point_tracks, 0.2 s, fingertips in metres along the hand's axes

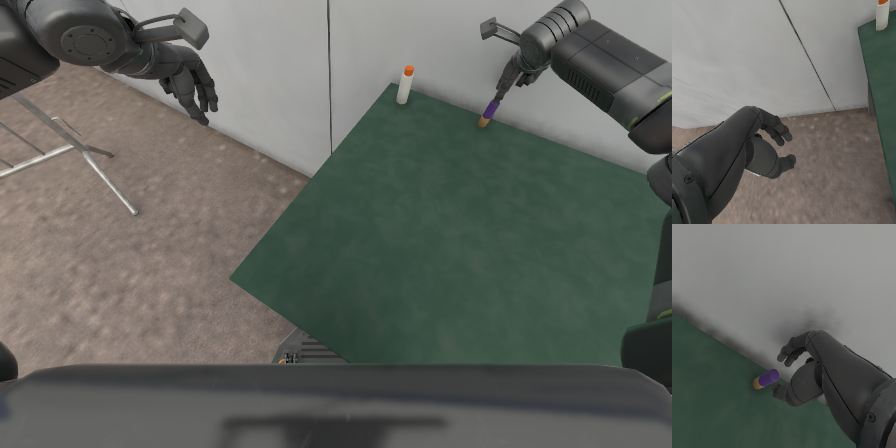R 413 -330 639, 5 39 92, 53 -80 30, 34, tips 15 23 124, 24 72 125, 6 72 125, -10 40 66, -21 39 59. L -235 -202 459, 0 47 88, -1 88 -47, 20, tips 15 -29 124, 24 -64 125, 6 -65 125, -10 -40 66, -22 -39 59. Base. Head 0 57. Camera 1315, 0 -47 -88
0: (531.2, 41.3, 0.528)
1: (496.3, 98.2, 0.631)
2: (503.4, 84.5, 0.647)
3 thumb: (0.015, 0.023, 0.124)
4 index: (0.024, 0.072, 0.125)
5 middle: (0.006, 0.072, 0.125)
6 ring: (-0.010, 0.040, 0.066)
7 little: (-0.021, 0.039, 0.059)
10: (164.2, 36.0, 0.352)
11: (201.3, 118.2, 0.449)
12: (206.7, 103.0, 0.468)
13 thumb: (0.015, -0.029, 0.124)
14 index: (0.024, -0.064, 0.125)
15 middle: (0.006, -0.065, 0.125)
16 ring: (-0.010, -0.040, 0.066)
17 little: (-0.022, -0.039, 0.059)
base: (0.000, 0.000, 0.000)
head: (0.000, 1.001)

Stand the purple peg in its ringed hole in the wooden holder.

0: (531.0, 41.8, 0.529)
1: (496.1, 98.5, 0.632)
2: (503.2, 84.7, 0.648)
10: (164.1, 36.1, 0.352)
11: (201.2, 118.2, 0.449)
12: (206.7, 103.0, 0.468)
14 index: (0.024, -0.065, 0.125)
15 middle: (0.006, -0.065, 0.126)
17 little: (-0.021, -0.039, 0.059)
